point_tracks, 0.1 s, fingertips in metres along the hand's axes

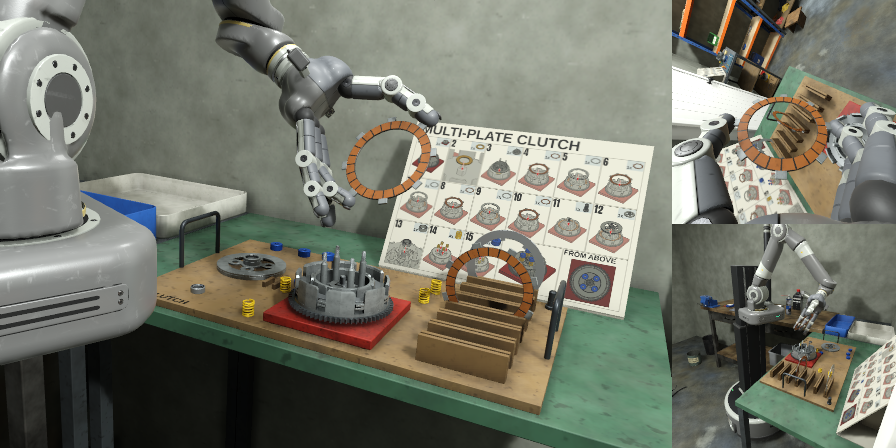R 60 -90 801, 67 69 -29, -71 70 2, 129, tips 0 -79 176, 30 105 171, 0 74 178, -30 110 169. Camera 360, 7 -96 -25
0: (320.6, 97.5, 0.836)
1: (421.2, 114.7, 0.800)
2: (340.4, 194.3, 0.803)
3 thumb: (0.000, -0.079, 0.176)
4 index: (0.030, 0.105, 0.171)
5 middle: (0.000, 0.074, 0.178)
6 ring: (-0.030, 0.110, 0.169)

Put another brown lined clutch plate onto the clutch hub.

0: (304.5, 116.9, 0.845)
1: (401.0, 139.8, 0.832)
2: (332.4, 200.7, 0.787)
3 thumb: (0.000, -0.075, 0.177)
5 middle: (0.000, 0.067, 0.179)
6 ring: (-0.030, 0.114, 0.165)
